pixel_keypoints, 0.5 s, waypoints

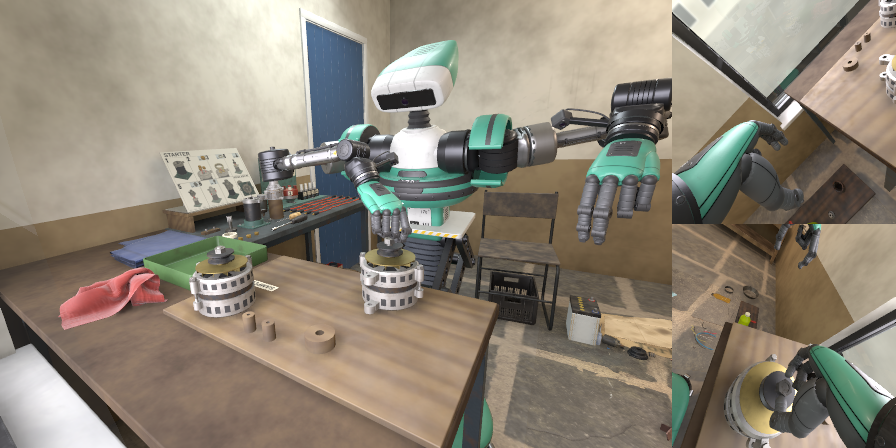R 119 40 708, 6 95 29, 52 22 -83, 17, tips 17 25 106, 17 69 107, 7 44 74, -10 40 66, -21 39 59. L 405 6 494, 4 97 25, 73 -20 65, 68, tips 15 -5 124, 24 -88 125, 6 -88 125, -10 -40 66, -21 -39 59. Base. Camera 371, -5 -97 -25

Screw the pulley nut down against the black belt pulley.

R554446498546526475559525518t500500500i499500500m500499499r500500500l500500500 L771387500764497503752515496t500501500i499499500m500500500r500500500l500500500 B500500500
